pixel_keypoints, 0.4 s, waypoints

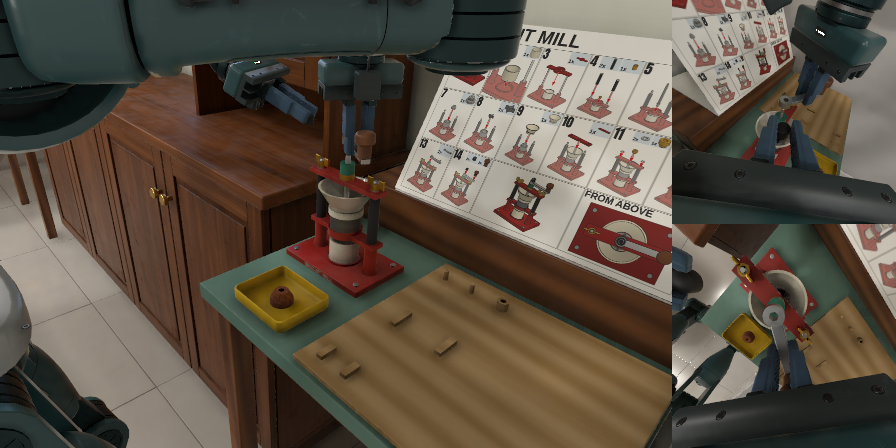R 31 -116 716, -3 89 46, 97 -8 22, 13. L -49 -179 771, 81 58 -12, -42 41 -81, 17. Base. Camera 466, 3 -88 -47

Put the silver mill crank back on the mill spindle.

R524261501513386503526385499 L410271499465333508472329490 B500500500
